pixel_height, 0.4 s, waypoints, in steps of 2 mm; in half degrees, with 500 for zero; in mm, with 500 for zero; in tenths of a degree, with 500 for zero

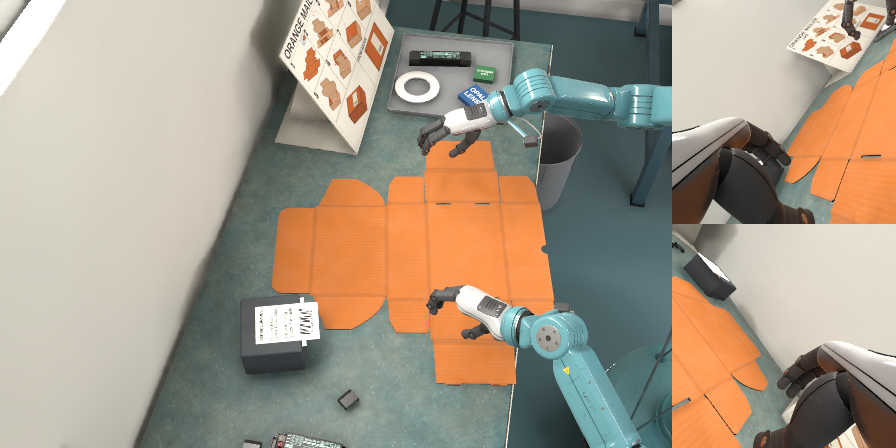R 155 1223 1081, -45 89 3, -88 -43 -18, 53, tips 15 13 125, 21 81 125, 4 81 125. L 146 1221 684, -41 89 18, 70 44 -56, 54, tips 15 -12 124, 21 -80 126, 4 -81 125. Base. Camera 2114, -4 80 59, 100 5 0

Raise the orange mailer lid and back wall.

R404157425500500500501t500500500i500500501m500501500 L410321426500500501501t500500500i500500500m500500500 B500500500
